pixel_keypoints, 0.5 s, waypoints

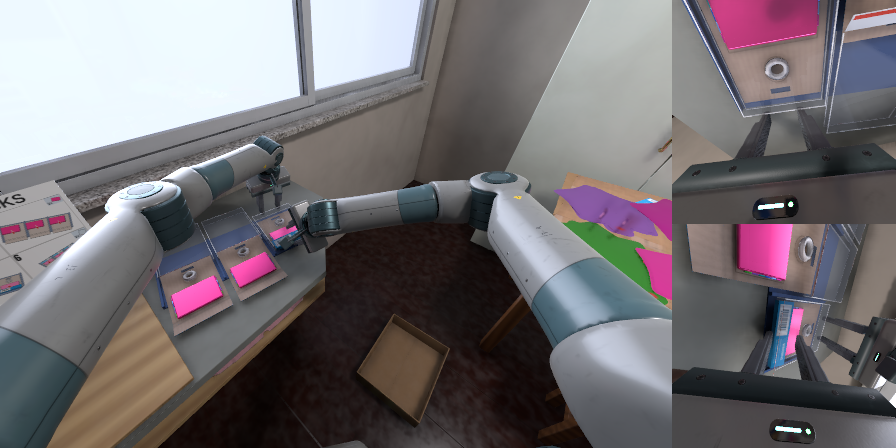R -130 31 763, -41 17 90, -42 -91 -3, 43. L -239 -59 883, -20 53 83, -81 38 -44, 49. Base. Head -9 40. Camera 558, 0 -76 -65

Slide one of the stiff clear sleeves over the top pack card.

R472506480463527482456503483 L433444492425481492443471492 B500500500
